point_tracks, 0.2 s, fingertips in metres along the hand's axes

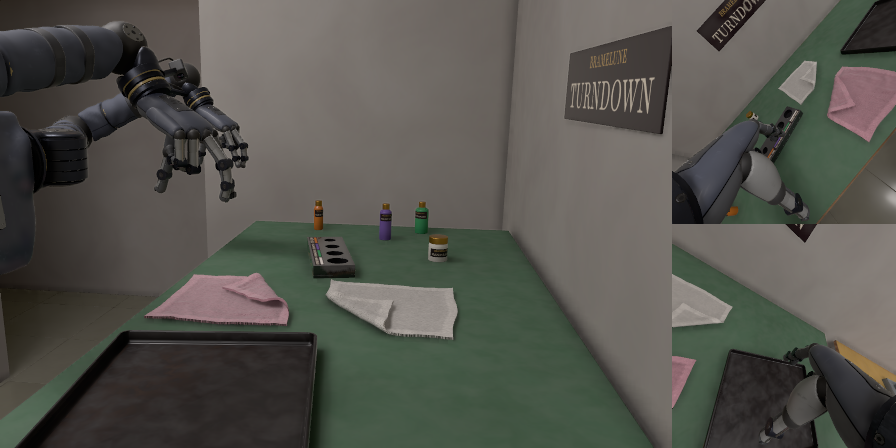R -205 -52 857, -1 98 21, 91 10 -40, 96, tips 15 -12 123, 23 106 124, 6 106 125, -10 40 67, -21 38 60. L -280 -151 1435, -1 98 21, -91 -10 40, 96, tips 15 12 123, 23 -106 124, 6 -106 125, -10 -40 66, -21 -39 60. Base. Camera 404, 1 -98 -21
0: (189.0, 102.1, 0.832)
1: (160.6, 184.3, 0.881)
2: (226.1, 190.2, 0.834)
3 thumb: (0.015, -0.012, 0.123)
4 index: (0.023, 0.106, 0.124)
5 middle: (0.006, 0.106, 0.125)
6 ring: (-0.010, 0.040, 0.067)
7 little: (-0.021, 0.038, 0.060)
10: (217.1, 109.6, 1.410)
11: (199.0, 159.0, 1.459)
12: (239.0, 161.6, 1.412)
13 thumb: (0.015, 0.012, 0.123)
14 index: (0.023, -0.106, 0.124)
15 middle: (0.006, -0.106, 0.125)
16 ring: (-0.010, -0.040, 0.066)
17 little: (-0.021, -0.039, 0.060)
base: (0.000, 0.000, 0.000)

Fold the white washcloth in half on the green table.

0: (190.0, 102.6, 0.832)
1: (161.4, 184.7, 0.881)
2: (227.0, 190.7, 0.834)
5 middle: (0.005, 0.106, 0.125)
6 ring: (-0.010, 0.040, 0.066)
7 little: (-0.020, 0.038, 0.060)
10: (217.4, 109.9, 1.410)
11: (199.3, 159.3, 1.459)
12: (239.3, 161.9, 1.412)
15 middle: (0.005, -0.106, 0.125)
base: (0.017, 0.000, 0.049)
